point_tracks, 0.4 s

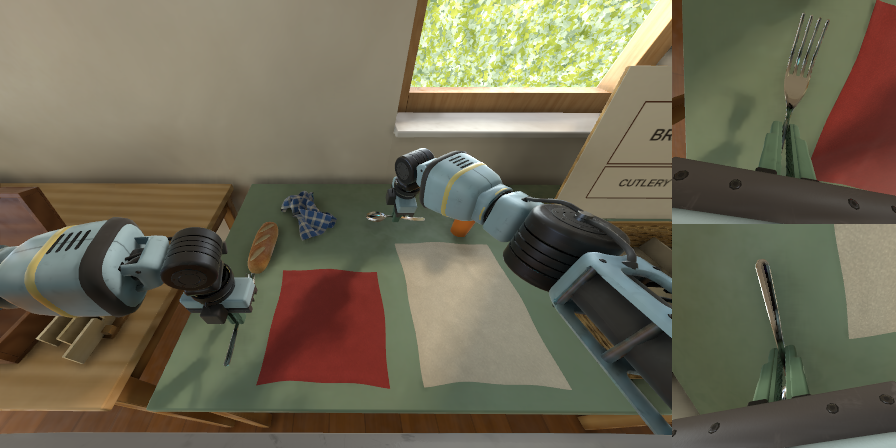R 189 -23 710, 0 55 83, 0 83 -55, 6. L -210 198 477, -1 71 70, 100 0 1, 7. Base. Head 0 45. Camera 531, 0 -71 -70
0: (404.2, 190.0, 0.611)
1: (394.0, 212.3, 0.718)
2: (395.1, 219.0, 0.703)
10: (215.6, 287.7, 0.392)
11: (242.7, 316.2, 0.477)
12: (230.0, 316.2, 0.477)
base: (0.000, 0.000, 0.000)
head: (0.002, 0.782)

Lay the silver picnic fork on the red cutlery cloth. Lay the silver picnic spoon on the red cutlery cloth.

0: (400.0, 192.5, 0.561)
1: (389.6, 216.5, 0.667)
2: (390.7, 223.1, 0.654)
10: (207.0, 283.7, 0.376)
11: (236.3, 312.8, 0.462)
12: (224.0, 315.2, 0.458)
head: (0.002, 0.784)
